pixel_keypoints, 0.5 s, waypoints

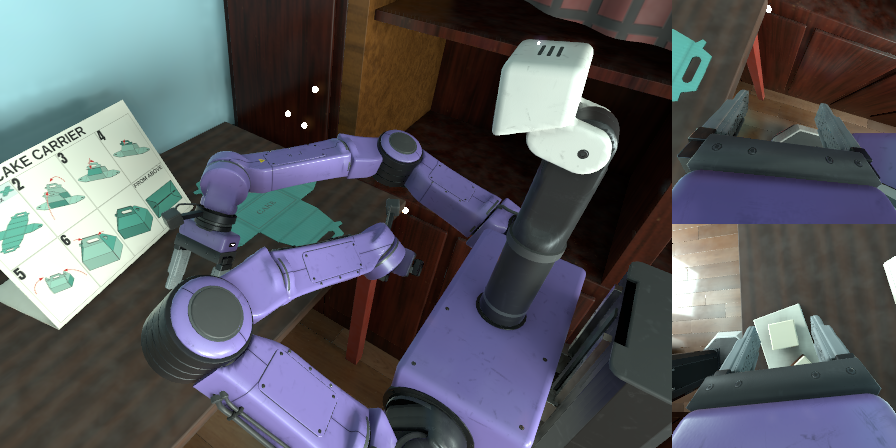R -254 118 774, -34 93 14, -88 -36 32, 72. L 121 72 910, 27 14 95, 89 34 -30, 94. Base. Camera 1525, 7 -75 -66

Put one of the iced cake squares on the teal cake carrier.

R382528528384635528343606523 L547544500583566500532535500
